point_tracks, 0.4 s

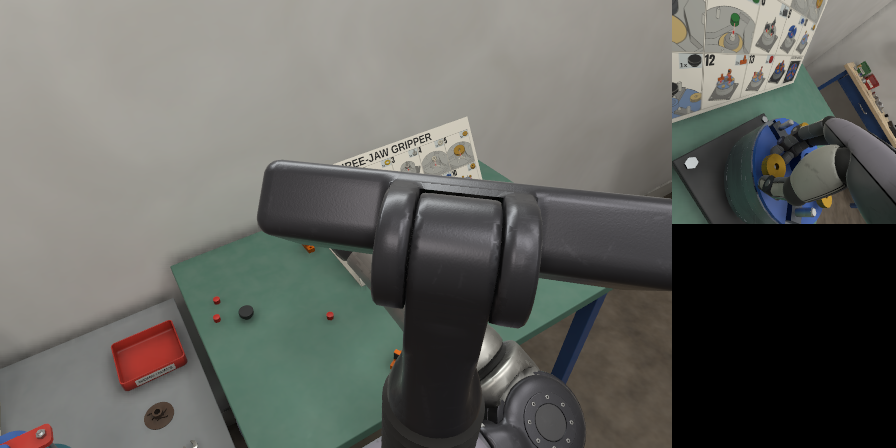R 172 102 1046, 6 77 64, 74 -46 49, 22, tips 13 22 105, 20 57 106, 5 58 105, -8 34 55. Base. Camera 1721, -5 -77 -64
0: (417.3, 227.7, 0.969)
1: (407.8, 274.9, 1.035)
2: (420.7, 265.1, 1.056)
3: (0.013, 0.022, 0.105)
4: (0.020, 0.057, 0.106)
5: (0.005, 0.058, 0.105)
6: (-0.008, 0.034, 0.055)
base: (0.000, 0.000, 0.000)

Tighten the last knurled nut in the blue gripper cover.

0: (417.4, 227.9, 0.970)
1: (408.7, 269.9, 1.048)
2: (419.9, 269.9, 1.046)
3: (0.014, 0.040, 0.099)
4: (0.018, 0.048, 0.103)
5: (0.005, 0.049, 0.102)
6: (-0.008, 0.034, 0.052)
